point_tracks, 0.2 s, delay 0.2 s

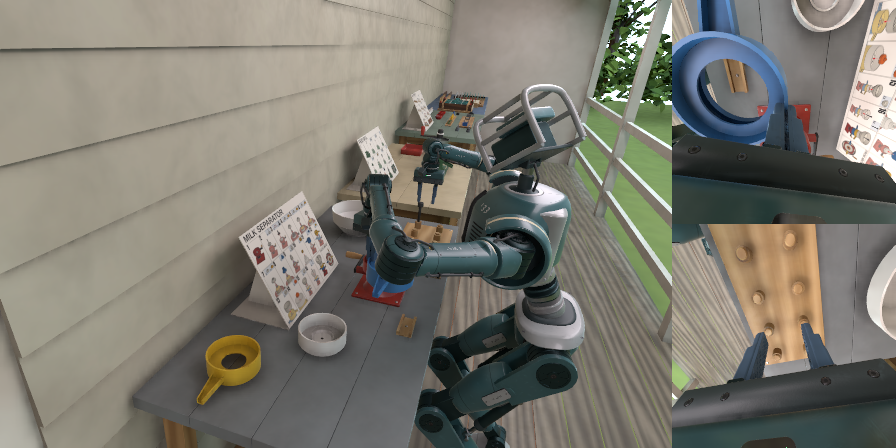R 354 -96 1700, -4 92 40, -94 -16 29, 44. L 101 90 1224, -4 92 40, -83 -26 50, 2. Base. Camera 1497, 4 -92 -40
0: (428.8, 169.0, 1.652)
1: (433.2, 199.8, 1.691)
2: (417.0, 197.4, 1.710)
10: (374.2, 215.7, 1.176)
11: (367.4, 253.8, 1.229)
12: (374.2, 256.1, 1.218)
base: (0.000, 0.000, 0.000)

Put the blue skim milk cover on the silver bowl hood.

0: (428.8, 169.0, 1.652)
1: (433.2, 199.7, 1.691)
2: (417.0, 197.3, 1.710)
10: (374.1, 189.4, 1.231)
11: (367.9, 226.9, 1.284)
12: (373.7, 228.7, 1.274)
